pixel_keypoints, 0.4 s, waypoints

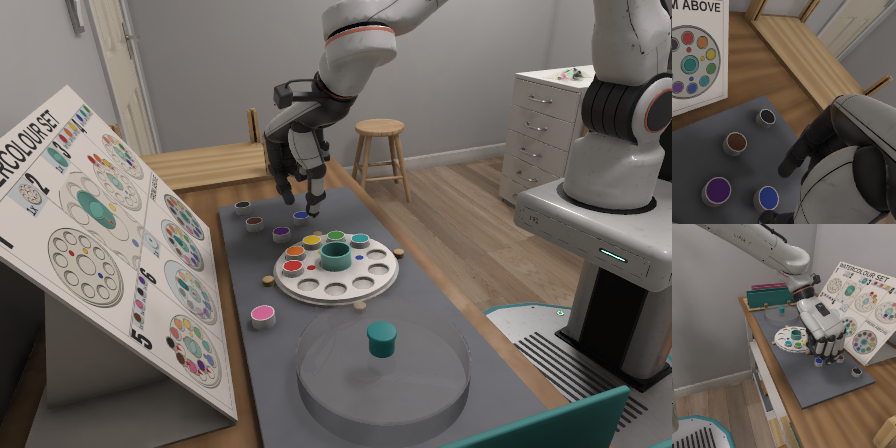R -61 -41 748, 6 88 47, -66 -32 68, 25, tips 21 34 176, 21 99 178, 9 62 105, -14 57 94, -30 55 85. Camera 367, -4 -88 -47

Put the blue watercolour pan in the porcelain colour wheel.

R457363502470471505456461500t500502500i500497500m500500499r500500500l500501498
